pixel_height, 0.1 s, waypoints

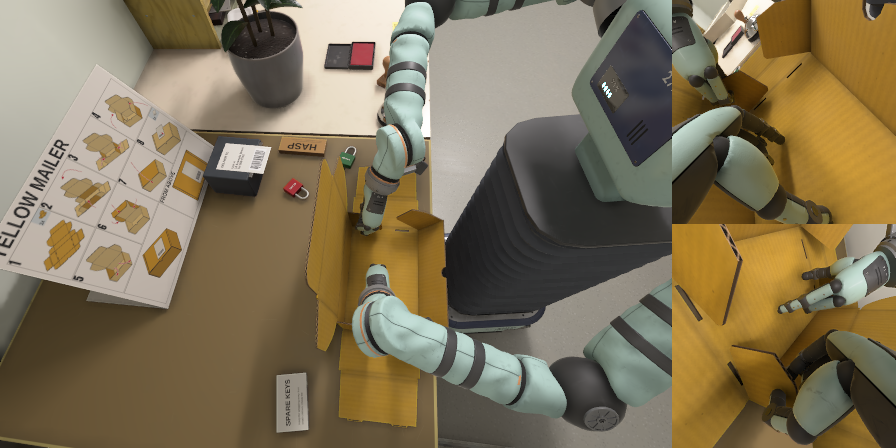R 6 633 313, -40 89 24, -13 20 -97, 0, tips 15 29 90, 16 41 91, 5 38 52. L 39 667 172, -1 100 1, 7 1 -100, 52, tips 17 6 103, 13 -81 106, 5 -37 62. Base. Camera 680, -6 90 44, 100 7 0

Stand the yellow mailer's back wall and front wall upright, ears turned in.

R362224032500500499501t503521488i504483484m500499501 L377289003498498499502t502500500i501497499m500500500 B500501500
